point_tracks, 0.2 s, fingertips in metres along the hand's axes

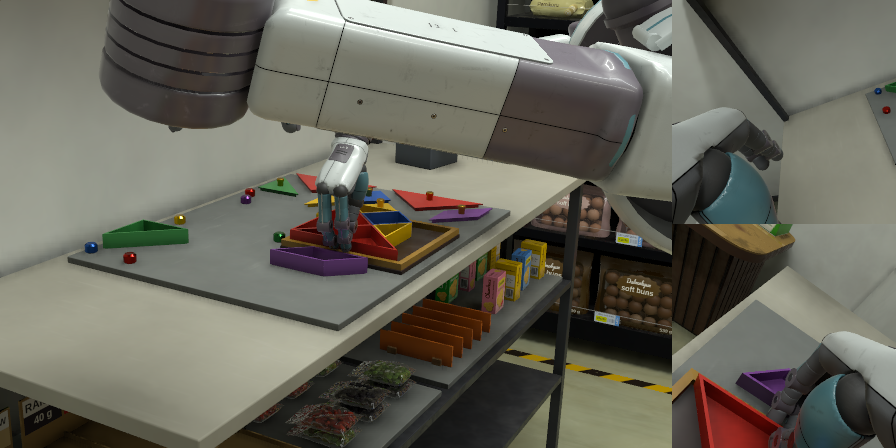R 10 24 1603, -2 96 30, -49 25 -84, 1, tips 22 45 153, 34 67 155, 11 67 155. L -128 -135 1183, -1 96 30, 99 6 -16, 119, tips 22 14 152, 30 -130 154, 6 -130 154. Camera 549, 2 -96 -30
0: (342.3, 168.9, 1.567)
1: (344.1, 235.6, 1.611)
2: (338.1, 238.8, 1.594)
3 thumb: (0.022, 0.045, 0.153)
4 index: (0.034, 0.067, 0.155)
5 middle: (0.011, 0.067, 0.155)
10: (231.7, 19.0, 1.147)
11: (287.5, 118.5, 1.172)
12: (180.7, 113.6, 1.193)
13 thumb: (0.022, 0.014, 0.152)
14 index: (0.030, -0.130, 0.154)
15 middle: (0.006, -0.130, 0.154)

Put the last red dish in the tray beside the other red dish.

0: (342.2, 169.1, 1.567)
1: (344.1, 235.7, 1.612)
2: (337.9, 239.1, 1.594)
3 thumb: (0.022, 0.046, 0.152)
4 index: (0.034, 0.069, 0.155)
5 middle: (0.010, 0.068, 0.155)
10: (231.6, 19.0, 1.147)
11: (287.4, 118.5, 1.172)
12: (180.5, 113.7, 1.193)
